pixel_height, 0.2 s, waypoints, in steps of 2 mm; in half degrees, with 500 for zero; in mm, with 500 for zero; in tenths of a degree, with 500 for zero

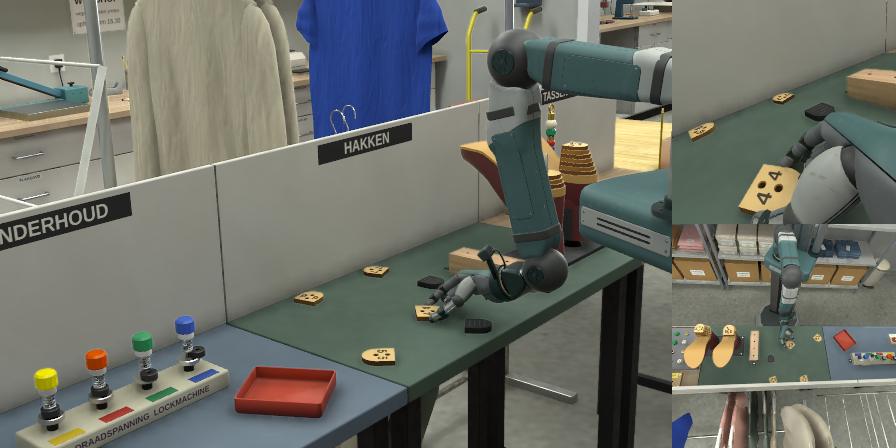R 154 627 1588, -82 57 -2, -3 0 100, 33, tips 15 13 124, 15 78 125, 6 44 68. Base. Camera 1440, -1 28 96, 100 4 0

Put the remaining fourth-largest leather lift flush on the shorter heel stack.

R432308407500500500497t500501500i500498500m500500501 B500500500
